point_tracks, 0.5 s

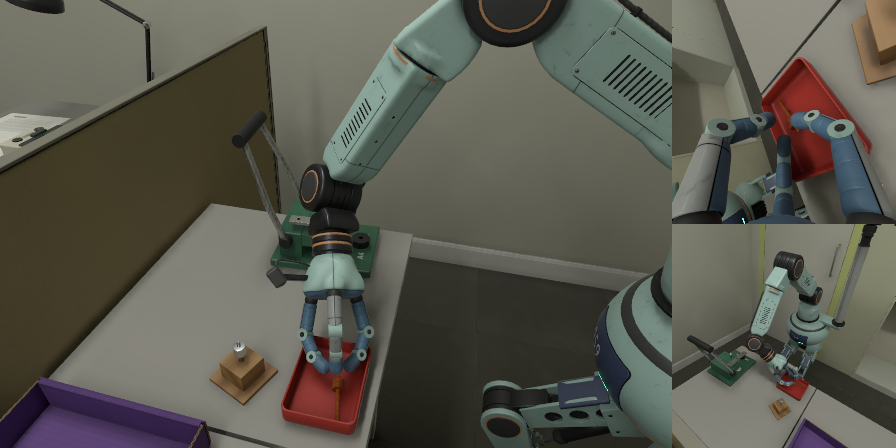R 0 191 621, 3 96 -27, -1 27 96, 22, tips 0 -20 145, 15 9 145, -17 10 144. Base. Camera 557, 0 -82 -57
0: (332.2, 275.2, 0.653)
1: (335.2, 362.7, 0.601)
2: (334.8, 361.9, 0.641)
3: (0.000, -0.020, 0.145)
4: (0.015, 0.009, 0.145)
5: (-0.017, 0.010, 0.144)
base: (0.000, 0.000, 0.000)

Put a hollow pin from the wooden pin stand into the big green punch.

0: (322.0, 238.5, 0.607)
1: (329.0, 333.1, 0.565)
2: (320.8, 326.6, 0.627)
3: (0.000, -0.030, 0.147)
4: (0.025, 0.015, 0.146)
5: (-0.026, 0.015, 0.146)
